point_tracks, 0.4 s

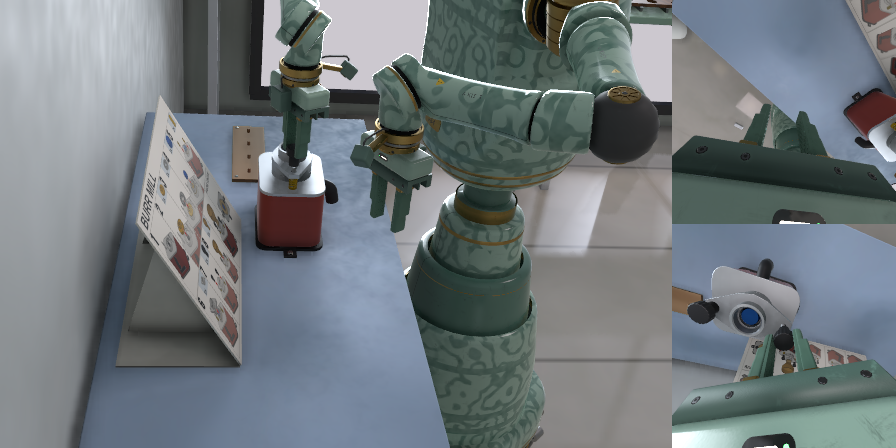R -69 -131 1492, -9 84 53, 57 48 -67, 25. L 77 -12 1320, -8 84 54, -61 -47 64, 37. Base. Camera 1677, 8 -84 -54
0: (298.9, 79.5, 1.428)
1: (287.1, 139.8, 1.507)
2: (301.6, 151.2, 1.477)
10: (396.1, 143.9, 1.256)
11: (374.5, 206.4, 1.338)
12: (399.2, 224.1, 1.302)
base: (0.000, 0.000, 0.000)

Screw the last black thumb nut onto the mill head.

0: (299.8, 81.6, 1.432)
1: (289.0, 142.4, 1.509)
2: (301.3, 152.1, 1.483)
10: (396.1, 143.9, 1.256)
11: (374.5, 206.4, 1.338)
12: (399.1, 224.1, 1.302)
